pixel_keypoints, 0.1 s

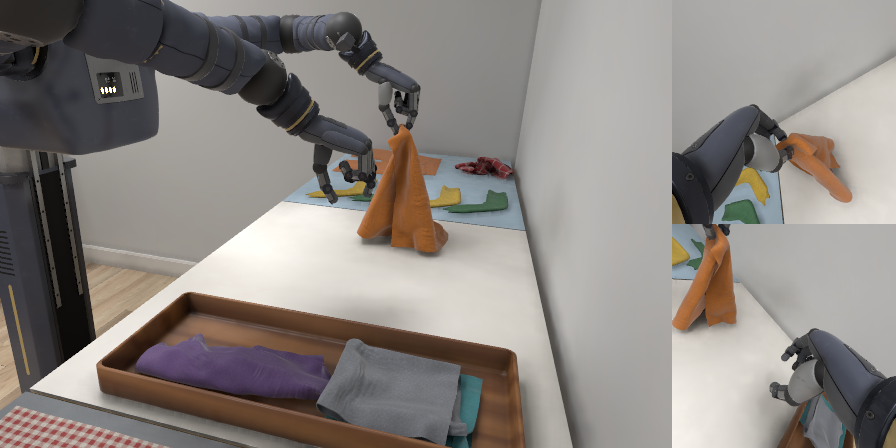R 22 -50 776, 13 89 43, 98 -19 9, 24, tips 15 20 124, 15 74 125, 6 44 74, -10 40 66, -21 39 60. L 131 -190 992, 8 95 29, -98 3 20, 0, tips 17 -39 123, 17 -54 124, 6 -45 62, -10 -43 56, -22 -42 51. Base. Camera 401, 4 -94 -34

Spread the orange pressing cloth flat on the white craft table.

R502339501500454501524448500t500500500i500500500m500500500r500500500l500500500 L558247477555343478568341475t501487495i502512495m500501501r500501500l500500500 B500500500
